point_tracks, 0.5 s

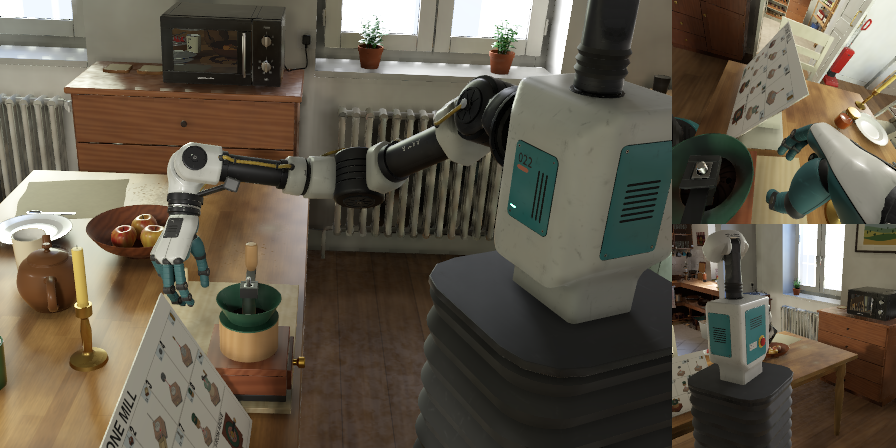R -258 120 1387, 22 90 39, -39 44 -81, 48, tips 15 15 124, 24 78 126, 6 79 125, -10 41 66, -21 40 59. Base. Camera 902, 4 -91 -41
0: (174.1, 230.4, 1.340)
1: (203.8, 279.5, 1.414)
2: (183.6, 298.8, 1.359)
3: (0.015, 0.015, 0.124)
4: (0.024, 0.078, 0.126)
5: (0.006, 0.079, 0.125)
6: (-0.010, 0.041, 0.066)
7: (-0.021, 0.040, 0.059)
base: (0.000, 0.000, 0.000)

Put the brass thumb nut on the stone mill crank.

0: (151.7, 267.3, 1.370)
1: (179.5, 318.6, 1.433)
2: (148.5, 333.9, 1.389)
7: (-0.022, 0.040, 0.058)
